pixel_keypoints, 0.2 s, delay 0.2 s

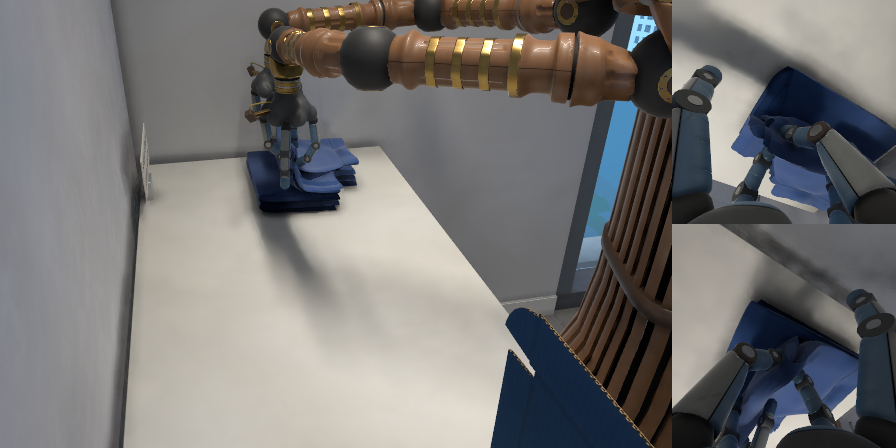R -157 -251 1724, -1 87 49, 100 3 -3, 4, tips 0 -7 174, 116 0 177, 0 16 173, -116 0 177. L -112 -151 1547, -1 87 49, -100 -2 3, 7, tips 0 6 176, 115 0 177, -1 -20 174, -116 0 177. Base. Camera 740, 1 -87 -49

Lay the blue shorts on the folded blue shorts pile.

R435307503434370503440370503t500519486i501500500m500472480r500500500 L446347504444417504452417504t500476482i500500500m500530479r500500500 B500500500
